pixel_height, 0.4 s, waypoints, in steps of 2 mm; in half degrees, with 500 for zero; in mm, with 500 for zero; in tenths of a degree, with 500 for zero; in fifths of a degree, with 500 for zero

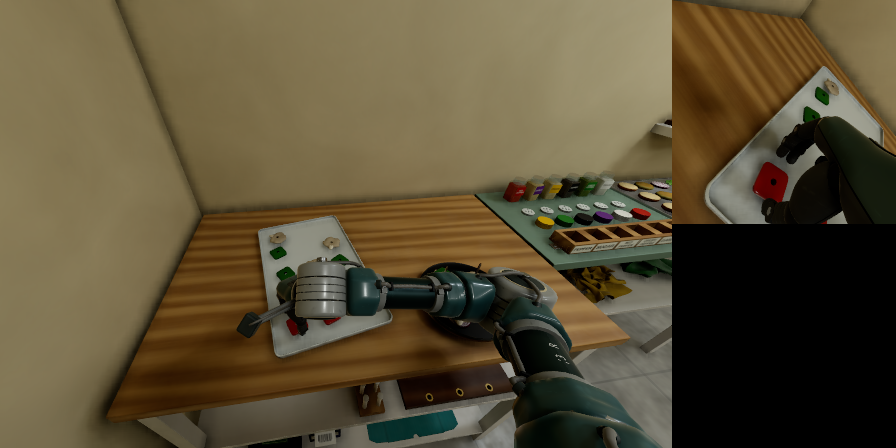R -87 483 302, 1 100 -1, -51 1 86, 48, tips 15 16 124, 23 79 125, 7 79 125, -10 40 66, -21 39 59. Base. Head -14 37. Camera 1373, 0 61 79, 100 0 0

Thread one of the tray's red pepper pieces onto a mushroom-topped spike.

R295321439500500500497t500503500i500497501m500497501r500500501l501500500 B500500500
